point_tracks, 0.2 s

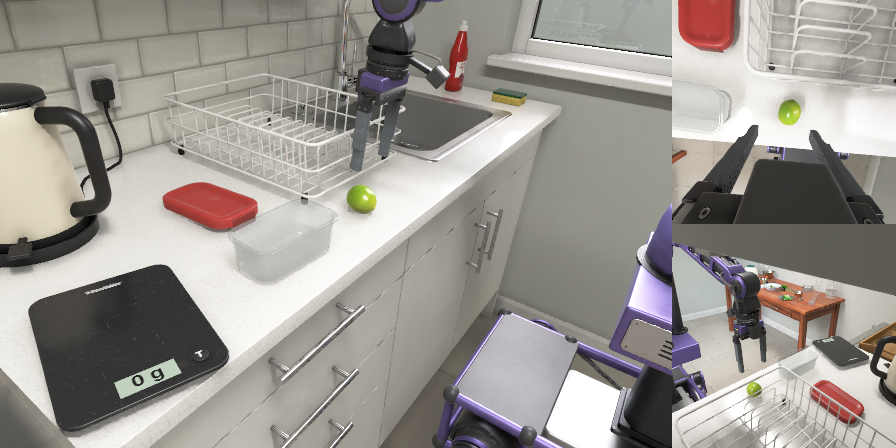R 58 -113 790, -13 83 54, 59 -37 72, 74. Camera 405, 5 -87 -50
0: (383.3, 82.7, 0.726)
1: (354.2, 162.7, 0.757)
2: (384.7, 147.2, 0.824)

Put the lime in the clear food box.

0: (378.6, 87.8, 0.746)
1: (350.0, 165.3, 0.777)
2: (380.2, 150.0, 0.845)
